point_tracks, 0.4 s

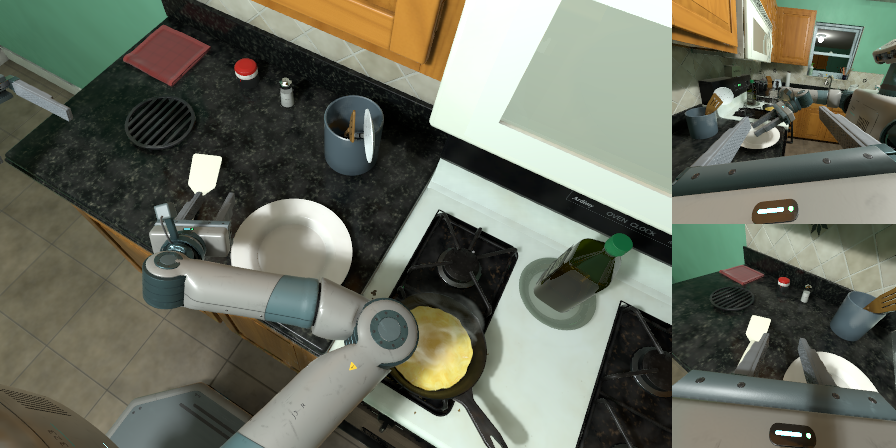R -245 -48 896, 4 -52 86, 100 3 -3, 55. L -509 -153 741, 89 44 -14, -42 65 -63, 128. Camera 930, 2 -47 -88
0: (195.2, 230.5, 0.793)
1: (195.4, 198.5, 0.897)
2: (232.0, 199.5, 0.895)
10: (-26.2, 102.3, 0.757)
11: (-11.2, 155.9, 0.694)
12: (65.3, 109.9, 0.788)

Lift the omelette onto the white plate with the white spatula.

0: (153.8, 254.7, 0.825)
1: (161.7, 223.2, 0.933)
2: (196.6, 226.9, 0.930)
10: (-26.5, 102.5, 0.757)
11: (-11.5, 156.1, 0.693)
12: (65.1, 110.0, 0.787)
